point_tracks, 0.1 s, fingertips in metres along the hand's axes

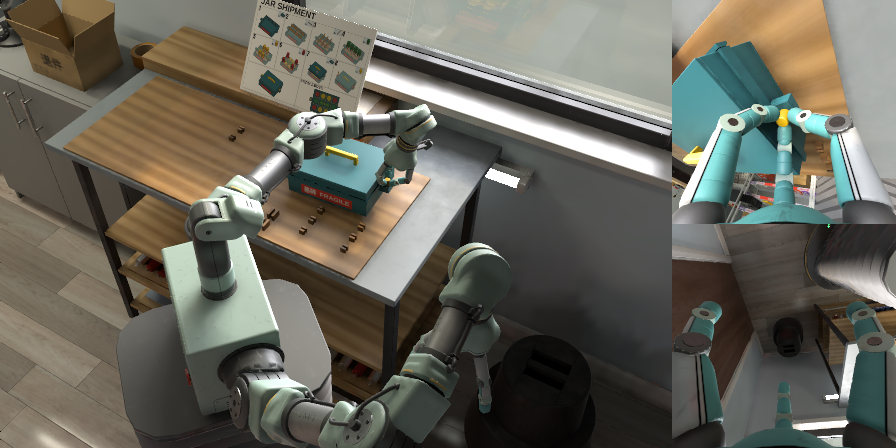R 214 237 1249, 2 69 72, -32 -68 66, 142, tips 0 -82 147, 71 41 147, -71 41 147. L 144 -122 2031, -25 56 79, 85 52 -10, 13, tips 0 14 145, 14 -6 146, -13 -6 146. Base. Camera 2340, -2 -70 -72
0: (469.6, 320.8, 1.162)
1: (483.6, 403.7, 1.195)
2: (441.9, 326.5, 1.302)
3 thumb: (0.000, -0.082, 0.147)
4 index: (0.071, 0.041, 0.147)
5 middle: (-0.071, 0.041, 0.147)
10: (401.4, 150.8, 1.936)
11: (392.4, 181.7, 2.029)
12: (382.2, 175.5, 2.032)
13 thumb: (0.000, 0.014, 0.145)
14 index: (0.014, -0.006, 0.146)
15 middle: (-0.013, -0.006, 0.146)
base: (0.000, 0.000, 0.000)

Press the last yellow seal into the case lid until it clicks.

0: (469.6, 320.9, 1.162)
1: (483.5, 403.8, 1.195)
2: (441.8, 326.5, 1.302)
10: (401.3, 149.7, 1.934)
11: (390.2, 179.5, 2.027)
12: (384.0, 175.7, 2.029)
13 thumb: (0.000, 0.012, 0.145)
14 index: (0.011, -0.006, 0.145)
15 middle: (-0.011, -0.006, 0.145)
